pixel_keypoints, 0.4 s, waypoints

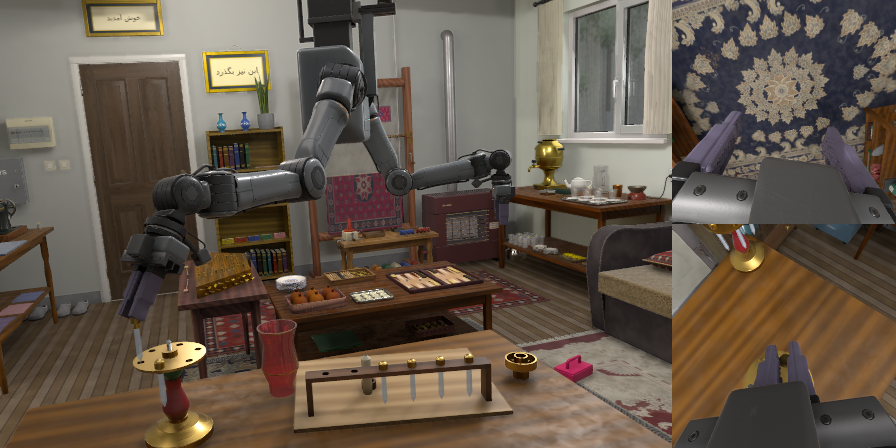R -320 138 858, -23 89 -38, -88 -2 48, 13. L 581 -18 1905, 6 98 17, -13 18 -98, 94. Base. Camera 1340, -6 -98 -17

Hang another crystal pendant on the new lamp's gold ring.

R329570509307674513298671506 B500500500
